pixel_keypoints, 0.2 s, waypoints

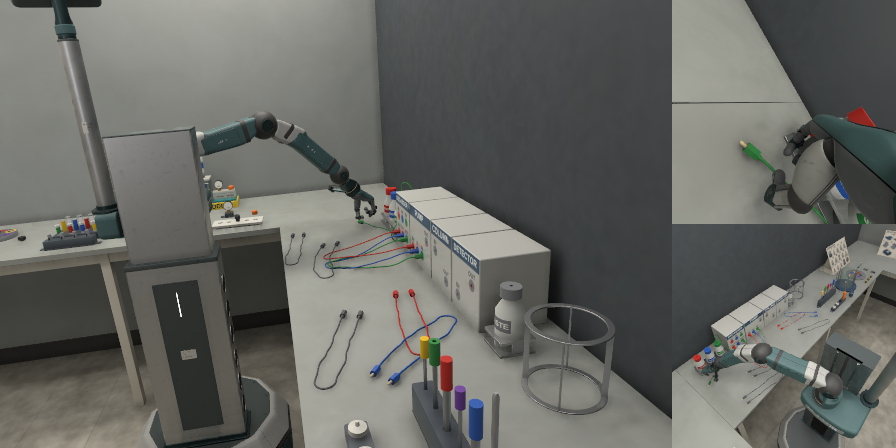R 127 -20 1907, 15 96 22, 82 -24 53, 14, tips 17 26 106, 17 67 108, 7 43 74. Base. Camera 588, -8 -95 -30

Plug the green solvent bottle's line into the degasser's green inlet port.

R526450502525494503532491503t500500500i500500500m500500500 B500500500
